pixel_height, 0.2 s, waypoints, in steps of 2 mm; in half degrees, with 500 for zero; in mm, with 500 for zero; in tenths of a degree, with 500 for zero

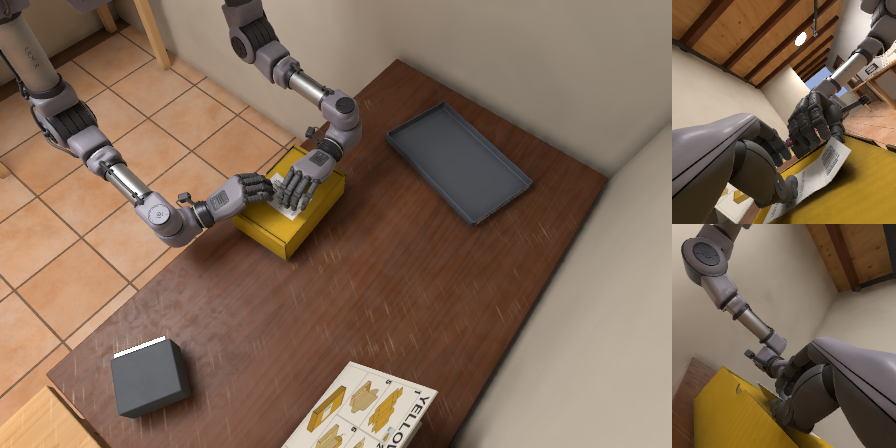R -135 868 575, 75 51 42, 45 -86 25, 15, tips 16 32 123, 22 62 126, 5 61 126, -12 61 121, -31 62 109. L -71 868 544, -40 70 -58, 40 71 58, 23, tips 17 -31 122, 22 -69 125, 5 -69 125, -13 -70 121, -33 -70 109. Base. Camera 1769, 4 87 48, 100 -5 0

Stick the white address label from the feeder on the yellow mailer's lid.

R260188450500500500506t497493502i500500500m500500500r500500500l500500500 L288200445500500500535t493535501i500500500r500500500l500499500 B500500500
